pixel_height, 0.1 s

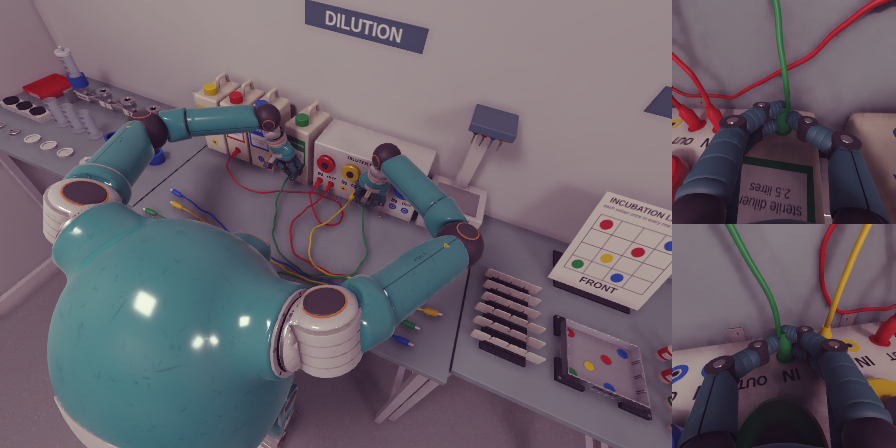R 155 734 718, -7 96 26, -91 -17 38, 3, tips 0 -12 143, 12 3 146, -12 13 146. L -90 730 823, 24 96 14, -84 13 52, 1, tips 0 10 142, 12 -5 147, -12 -12 145. Base. Camera 784, 6 76 64, 100 -8 0

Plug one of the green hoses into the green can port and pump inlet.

R366199050502501499497t500539471i500466475m500465479 L291171053502499500499t500463472i500536475m500533480 B500500500
